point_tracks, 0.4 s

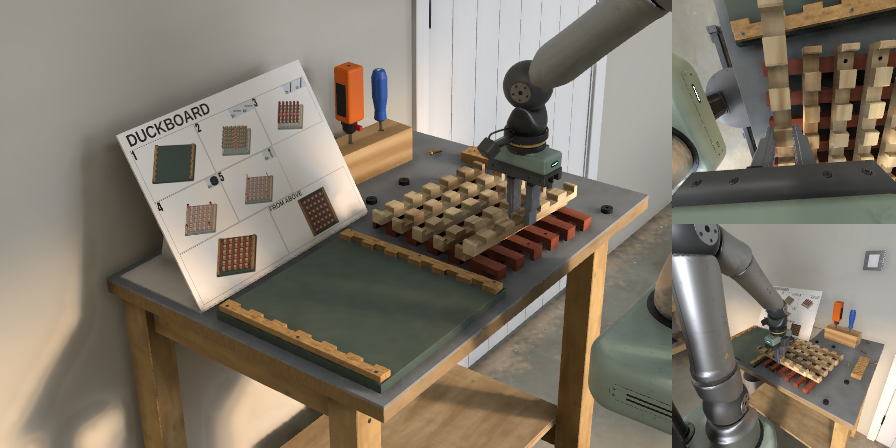R 305 -16 1776, 4 88 47, -71 -30 64, 21. Base. Camera 897, -4 -89 -46
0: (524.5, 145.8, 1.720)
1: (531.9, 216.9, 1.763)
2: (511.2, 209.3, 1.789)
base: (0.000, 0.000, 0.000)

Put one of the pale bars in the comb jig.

0: (484.4, 163.4, 1.669)
1: (487.9, 234.2, 1.718)
2: (477.6, 230.6, 1.730)
